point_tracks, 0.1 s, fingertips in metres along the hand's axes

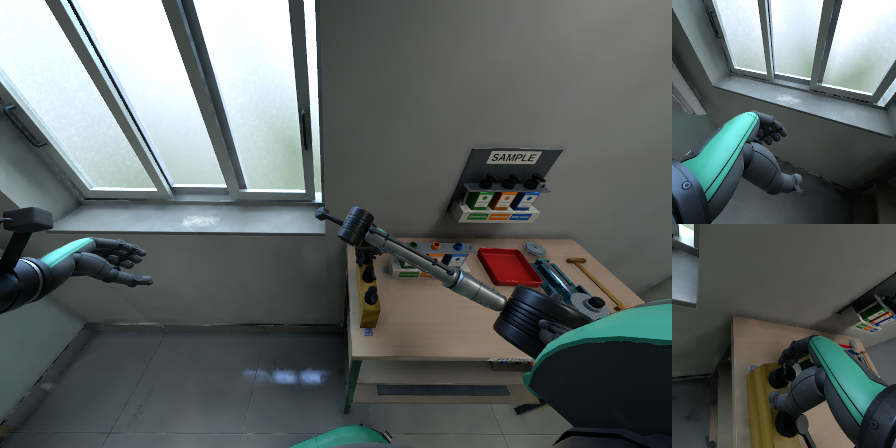R 86 92 639, -1 75 66, 58 -53 62, 45, tips 15 17 124, 24 77 125, 7 77 125, -10 40 66, -21 39 60. L -375 82 428, 41 38 83, 66 50 -56, 64, tips 15 -7 124, 21 -86 125, 4 -86 126, -12 -87 121, -28 -89 109. Base. Camera 600, 1 -76 -65
0: (369.8, 223.6, 0.560)
1: (359.2, 262.5, 0.619)
2: (370.6, 248.5, 0.659)
3 thumb: (0.015, 0.017, 0.124)
4 index: (0.024, 0.077, 0.125)
5 middle: (0.007, 0.077, 0.125)
6 ring: (-0.010, 0.040, 0.066)
7 little: (-0.021, 0.039, 0.060)
10: (45.9, 248.2, 0.329)
11: (143.0, 280.1, 0.405)
12: (135.4, 253.2, 0.452)
13 thumb: (0.015, -0.007, 0.124)
14 index: (0.021, -0.086, 0.125)
15 middle: (0.004, -0.086, 0.126)
16 ring: (-0.012, -0.087, 0.121)
17 little: (-0.028, -0.089, 0.109)
base: (0.000, 0.000, 0.000)

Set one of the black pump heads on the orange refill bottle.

0: (369.8, 223.7, 0.560)
1: (359.6, 262.2, 0.620)
2: (370.4, 248.9, 0.658)
3 thumb: (0.015, 0.020, 0.124)
4 index: (0.024, 0.074, 0.125)
5 middle: (0.007, 0.075, 0.125)
7 little: (-0.021, 0.039, 0.059)
10: (45.8, 248.3, 0.329)
11: (143.0, 280.2, 0.405)
12: (135.3, 253.2, 0.452)
16 ring: (-0.012, -0.086, 0.121)
17 little: (-0.027, -0.089, 0.110)
